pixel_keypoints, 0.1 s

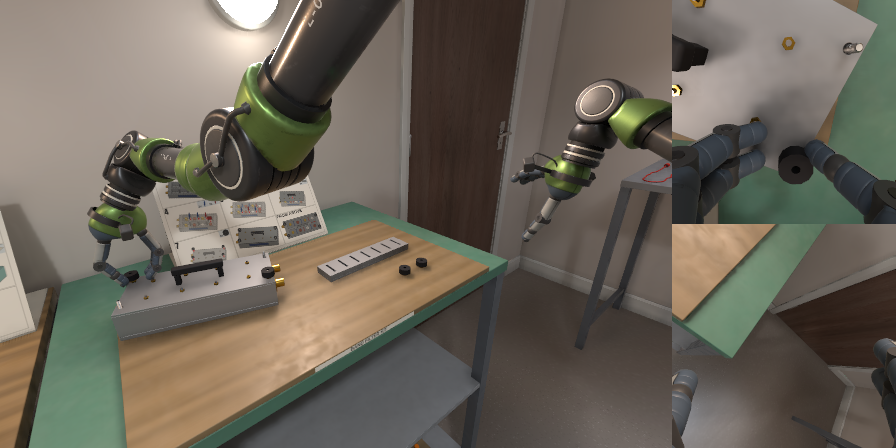R 417 -41 710, -15 44 88, 16 -87 46, 126, tips 0 -75 146, 12 74 147, -12 74 147. L -399 101 644, 6 92 38, -81 27 -53, 28, tips 0 24 146, 12 -21 146, -12 -21 146. Base. Camera 404, -6 -92 -38

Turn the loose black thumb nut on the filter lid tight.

R728424501i500500500m500500500 L275486534283571536305560530t500498500i500500500m500500500 B500500500
